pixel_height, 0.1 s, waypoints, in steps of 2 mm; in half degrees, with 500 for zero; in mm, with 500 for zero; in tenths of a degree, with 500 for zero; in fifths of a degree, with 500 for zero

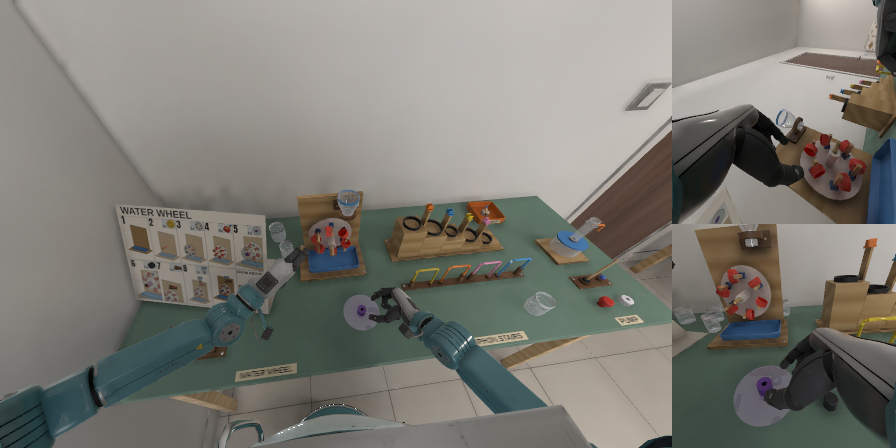R 108 620 271, -69 71 14, 20 0 98, 24, tips 15 20 124, 15 74 125, 6 44 74. L -95 487 348, 36 40 84, -58 81 -14, 24, tips 16 -19 125, 15 -74 125, 6 -44 74. Base. Head -6 46. Camera 1446, 0 72 69, 100 0 0

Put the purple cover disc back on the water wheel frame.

R365308403500498500501t500499500m500500500 L299256480500500500499t500500500i500500500m500500500 B500499500 E499501
